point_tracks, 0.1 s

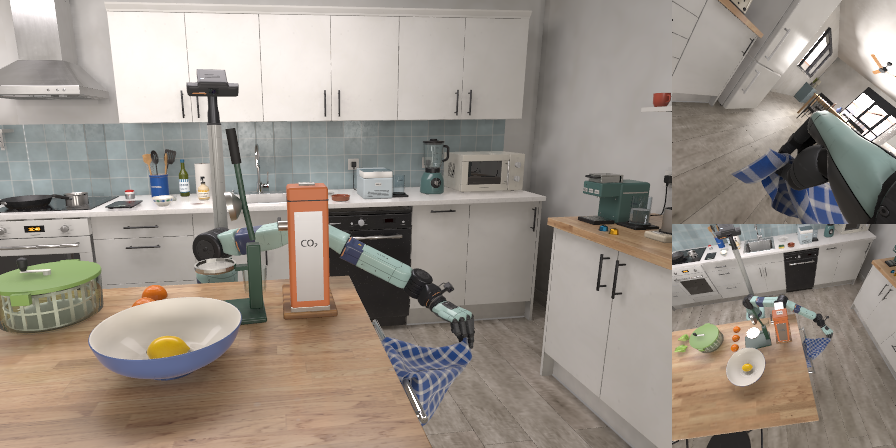R 387 349 1299, 27 95 -17, 53 -30 -80, 0, tips 10 36 124, 18 47 124, 6 45 63, -10 43 56, -22 42 51. Camera 1396, -1 -98 -22
0: (455.3, 303.0, 1.319)
1: (465.9, 343.8, 1.307)
2: (471.2, 343.2, 1.291)
3: (0.010, 0.036, 0.124)
4: (0.018, 0.047, 0.124)
5: (0.006, 0.045, 0.063)
6: (-0.010, 0.043, 0.056)
7: (-0.022, 0.042, 0.051)

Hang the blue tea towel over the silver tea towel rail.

0: (452.9, 309.7, 1.322)
1: (463.0, 350.1, 1.314)
2: (468.4, 349.8, 1.299)
3: (0.021, 0.077, 0.101)
4: (0.026, 0.008, 0.096)
6: (-0.011, 0.042, 0.056)
7: (-0.022, 0.042, 0.052)
